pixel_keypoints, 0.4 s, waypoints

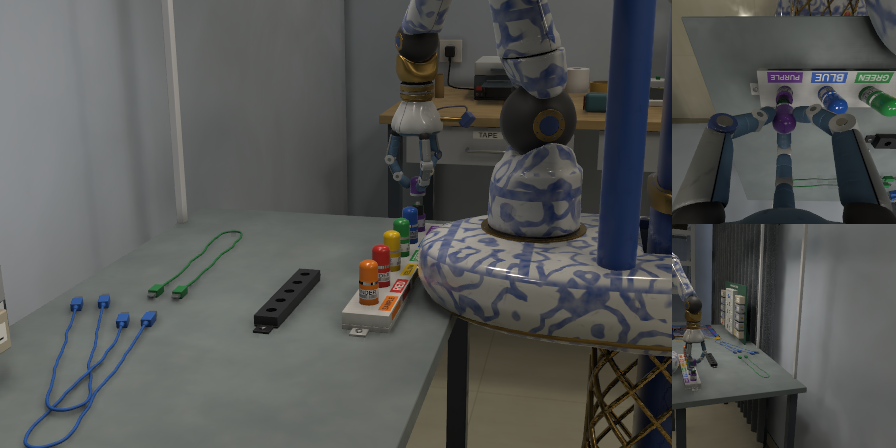R 147 -78 1599, 3 96 29, -72 22 -66, 22, tips 0 -19 146, 17 10 145, -15 9 145. Base. Camera 489, -2 -96 -28

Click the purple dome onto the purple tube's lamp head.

R580355505585450502575454508t500511495i486493492m515492492 B500500500
